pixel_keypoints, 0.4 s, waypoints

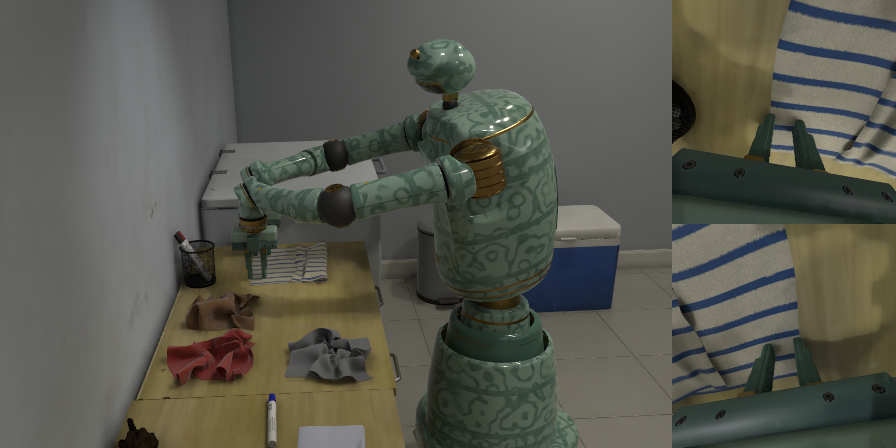R -203 73 2004, 3 94 33, -100 4 -2, 24. L -200 125 1854, 3 94 33, 100 -4 3, 24. Base. Camera 1482, -3 -94 -33

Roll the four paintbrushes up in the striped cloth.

R423478500433540501420541501 L417508501428573501414574501 B500500500
